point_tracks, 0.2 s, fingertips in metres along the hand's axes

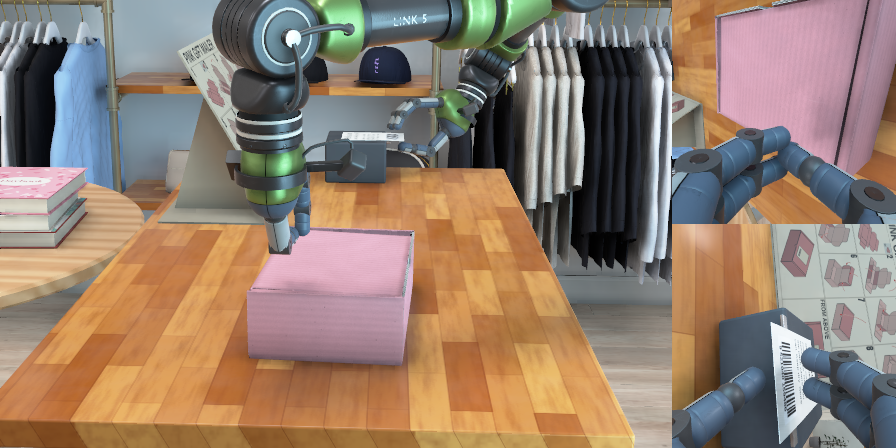R 121 -164 1870, -86 39 -32, -33 -92 -23, 25, tips 0 -22 145, 12 20 147, -12 20 147. L -47 5 1037, 9 49 86, -9 87 -49, 0, tips 0 5 144, 12 -4 146, -12 -4 146. Base. Camera 422, 0 -96 -27
0: (454.5, 110.6, 1.908)
1: (404.6, 145.0, 1.875)
2: (397.0, 122.2, 1.864)
3 thumb: (0.000, -0.022, 0.145)
4 index: (0.012, 0.020, 0.147)
5 middle: (-0.012, 0.020, 0.147)
10: (272.2, 163.7, 0.934)
11: (287.8, 236.4, 1.033)
12: (290.0, 219.3, 1.042)
13 thumb: (0.000, 0.005, 0.144)
14 index: (0.012, -0.004, 0.146)
15 middle: (-0.012, -0.004, 0.146)
base: (0.000, 0.000, 0.000)

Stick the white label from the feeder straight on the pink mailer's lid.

0: (454.6, 110.5, 1.908)
1: (403.9, 142.7, 1.874)
2: (397.8, 124.5, 1.865)
3 thumb: (0.000, -0.018, 0.146)
4 index: (0.012, 0.015, 0.147)
5 middle: (-0.012, 0.016, 0.147)
10: (272.2, 163.7, 0.934)
11: (287.8, 236.3, 1.033)
12: (290.0, 219.2, 1.042)
13 thumb: (0.000, 0.004, 0.144)
15 middle: (-0.012, -0.002, 0.145)
